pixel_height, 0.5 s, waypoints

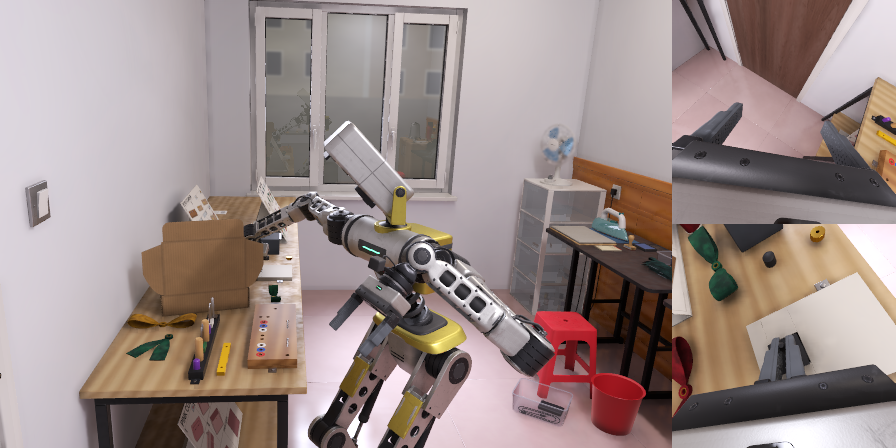R -307 746 2117, 1 77 63, 99 8 -12, 7. L 43 485 959, -65 68 -34, -46 1 89, 110. Base. Camera 800, 1 26 97, 100 -3 0

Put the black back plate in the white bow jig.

R257262048501500498493 L349334316500500500500 B500500500
